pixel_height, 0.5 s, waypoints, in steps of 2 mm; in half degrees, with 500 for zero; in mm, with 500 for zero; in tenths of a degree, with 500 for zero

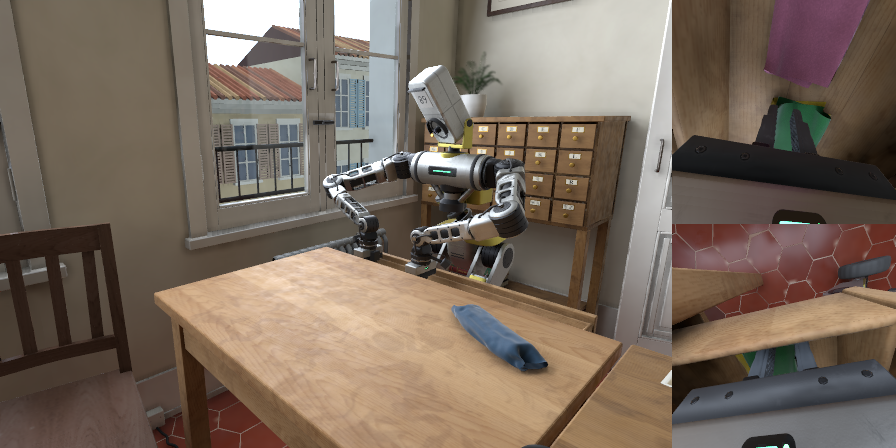R 116 581 1492, -1 100 0, 74 0 68, 25. L 276 579 1310, 0 100 -1, -74 -1 -68, 19. Base. Camera 1210, 0 24 97, 100 1 0

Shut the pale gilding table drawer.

R367275316499500501503 L419294317500500500509 B500500500
